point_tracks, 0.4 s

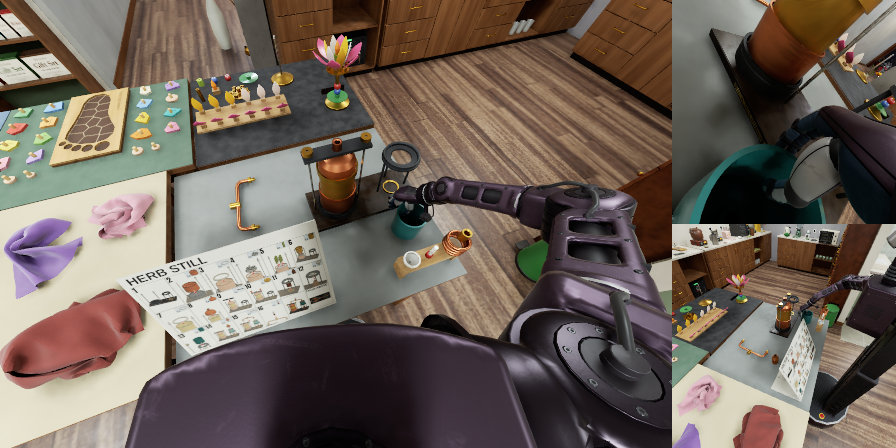R 210 -49 756, 0 48 88, -76 -57 31, 28, tips 12 19 104, 19 60 105, 5 59 105, -8 34 55, -18 33 50. Base. Camera 715, 0 -47 -88
0: (407.4, 186.5, 0.650)
1: (403.4, 212.5, 0.748)
2: (391.3, 204.7, 0.763)
3: (0.012, 0.019, 0.104)
4: (0.019, 0.060, 0.105)
5: (0.005, 0.059, 0.105)
6: (-0.008, 0.034, 0.055)
7: (-0.018, 0.033, 0.050)
base: (0.000, 0.000, 0.000)

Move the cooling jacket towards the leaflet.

0: (407.0, 187.5, 0.653)
1: (402.5, 212.8, 0.752)
2: (391.8, 205.8, 0.766)
3: (0.013, 0.023, 0.104)
4: (0.020, 0.056, 0.105)
5: (0.005, 0.055, 0.105)
7: (-0.018, 0.033, 0.049)
